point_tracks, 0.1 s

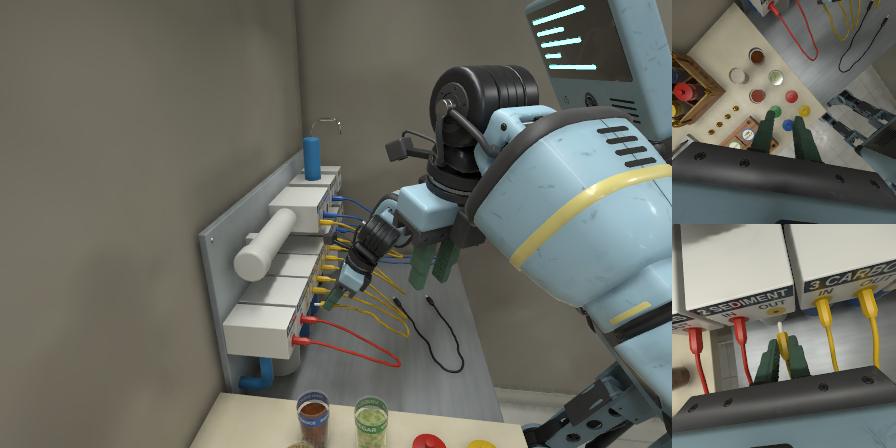R -15 183 882, -51 76 40, 15 -38 91, 14. L 115 62 461, -8 81 58, 90 -19 39, 26. Base. Camera 693, -3 -92 -38
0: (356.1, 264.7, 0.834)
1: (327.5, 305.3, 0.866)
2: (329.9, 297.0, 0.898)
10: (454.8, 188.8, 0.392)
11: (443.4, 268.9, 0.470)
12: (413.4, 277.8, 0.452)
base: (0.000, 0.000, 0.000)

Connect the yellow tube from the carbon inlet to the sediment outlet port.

0: (354.9, 264.8, 0.834)
1: (326.9, 303.8, 0.873)
2: (328.3, 298.8, 0.892)
